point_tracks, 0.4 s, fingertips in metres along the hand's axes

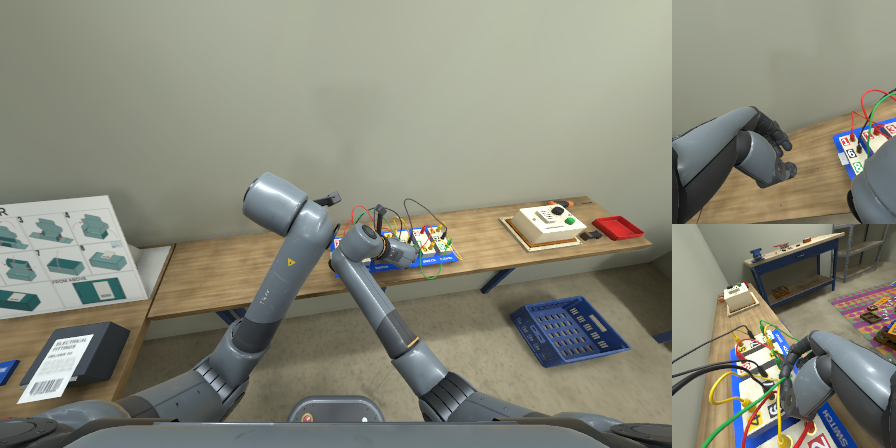R 203 68 688, 26 -4 96, 85 48 -21, 0, tips 16 38 107, 24 48 105, 6 45 63, -13 42 57. L -88 16 536, 14 63 77, 41 66 -62, 17, tips 17 -30 124, 25 -64 125, 6 -64 125, -13 -40 66. Base. Head 0 48. Camera 624, 0 -67 -74
0: (402.3, 251.8, 0.572)
1: (398.3, 243.6, 0.690)
2: (404.3, 246.9, 0.686)
3 thumb: (0.016, 0.038, 0.107)
4 index: (0.024, 0.048, 0.105)
5 middle: (0.006, 0.045, 0.063)
6 ring: (-0.013, 0.042, 0.057)
10: (281.9, 193.3, 0.445)
11: (300.6, 235.3, 0.525)
12: (295.8, 224.6, 0.548)
13 thumb: (0.017, -0.030, 0.124)
14 index: (0.025, -0.064, 0.125)
15 middle: (0.006, -0.064, 0.125)
16 ring: (-0.013, -0.040, 0.066)
base: (0.000, 0.000, 0.000)
head: (-0.001, 0.836)

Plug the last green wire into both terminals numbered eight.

0: (402.0, 252.2, 0.575)
1: (398.0, 244.5, 0.693)
2: (404.0, 247.7, 0.689)
3 thumb: (0.019, 0.047, 0.103)
4 index: (0.024, 0.044, 0.104)
5 middle: (0.006, 0.045, 0.064)
6 ring: (-0.013, 0.041, 0.057)
10: (282.5, 192.8, 0.447)
11: (301.0, 234.9, 0.527)
12: (296.1, 224.1, 0.551)
15 middle: (0.006, -0.063, 0.125)
base: (0.000, 0.000, 0.001)
